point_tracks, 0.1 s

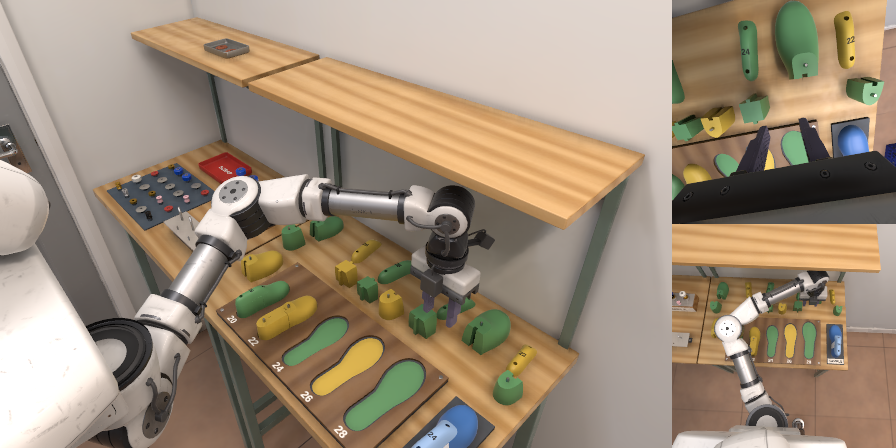R 190 161 881, 5 81 59, 67 41 -62, 41. Base. Camera 765, -6 -80 -59
0: (444.5, 261.3, 0.810)
1: (425.8, 302.6, 0.900)
2: (452.7, 320.1, 0.862)
base: (0.000, 0.000, 0.000)

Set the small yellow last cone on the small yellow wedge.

0: (483.6, 267.7, 0.800)
1: (460.9, 308.6, 0.890)
2: (490.0, 326.3, 0.853)
